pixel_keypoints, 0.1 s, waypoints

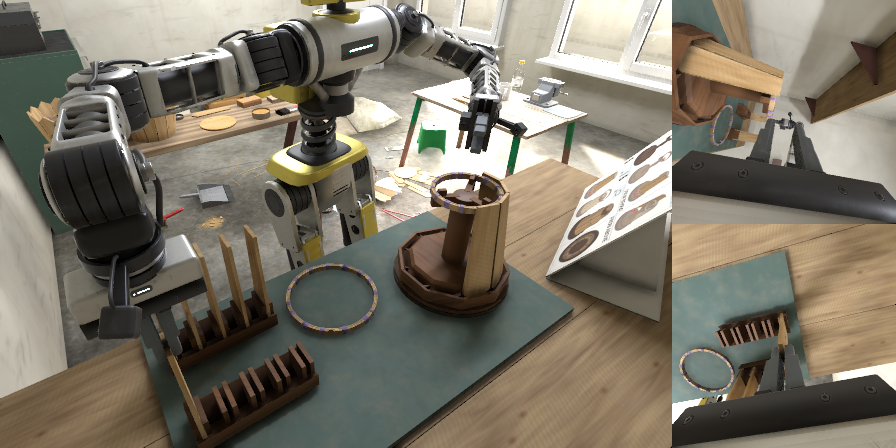R -189 135 439, 1 81 59, -84 33 -43, 5. L 283 -167 785, -35 56 -75, -1 -81 -59, 26. Base. Camera 568, -1 -81 -59

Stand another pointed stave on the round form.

R294554489339668490320681494 L644342500642358500637390500 B500500500
